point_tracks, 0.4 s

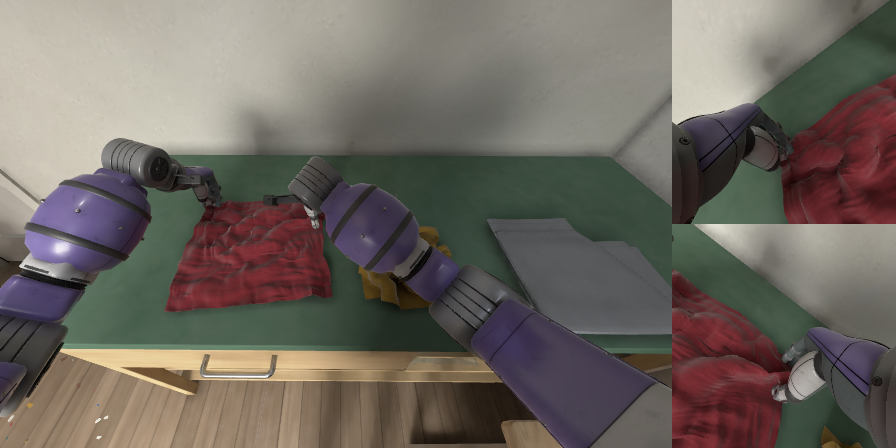R -47 -13 620, 0 66 76, 0 -76 66, 43, tips 16 30 125, 21 87 128, 4 88 126, -12 94 122. L -305 -48 625, 0 66 75, -1 75 -66, 0, tips 15 -53 119, 24 -53 124, 5 -58 125, -13 -53 122. Base. Head 0 49. Camera 605, 0 -66 -75
0: (312.7, 179.2, 0.529)
1: (315.1, 227.3, 0.599)
2: (316.4, 208.5, 0.640)
3: (0.016, 0.030, 0.125)
4: (0.021, 0.087, 0.128)
5: (0.004, 0.088, 0.126)
6: (-0.012, 0.094, 0.122)
10: (191.4, 163.0, 0.535)
11: (210.8, 206.4, 0.618)
12: (213.4, 200.8, 0.632)
13: (0.015, -0.053, 0.119)
14: (0.024, -0.053, 0.124)
15: (0.005, -0.058, 0.125)
16: (-0.013, -0.053, 0.122)
base: (0.000, 0.000, 0.000)
head: (0.001, 0.851)

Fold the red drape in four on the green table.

0: (313.2, 179.7, 0.535)
1: (315.6, 229.9, 0.599)
2: (317.1, 206.9, 0.651)
3: (0.015, 0.010, 0.125)
4: (0.021, 0.085, 0.126)
5: (0.004, 0.086, 0.125)
6: (-0.012, 0.087, 0.122)
10: (191.5, 162.8, 0.535)
11: (210.8, 206.3, 0.619)
12: (213.5, 200.6, 0.632)
13: (0.019, -0.067, 0.111)
14: (0.020, -0.040, 0.118)
15: (0.005, -0.049, 0.121)
